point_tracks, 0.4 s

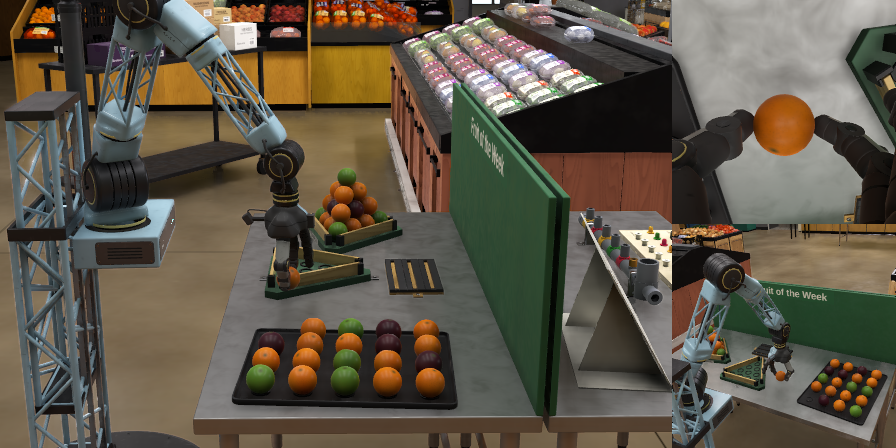R -111 119 2239, 2 94 33, 17 -33 93, 51, tips 0 -38 176, 30 95 176, 0 36 178, -30 95 176. Base. Camera 845, -1 -96 -28
0: (285.8, 225.4, 2.199)
1: (284.2, 279.6, 2.206)
2: (290.8, 268.0, 2.272)
3: (0.000, -0.038, 0.176)
4: (0.030, 0.095, 0.176)
5: (0.000, 0.036, 0.178)
6: (-0.030, 0.095, 0.176)
base: (0.000, 0.000, 0.000)

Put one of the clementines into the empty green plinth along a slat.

0: (293.2, 212.9, 2.284)
1: (294.8, 263.5, 2.304)
2: (292.4, 253.7, 2.356)
3: (0.000, -0.032, 0.175)
4: (0.030, 0.095, 0.177)
5: (0.000, 0.027, 0.176)
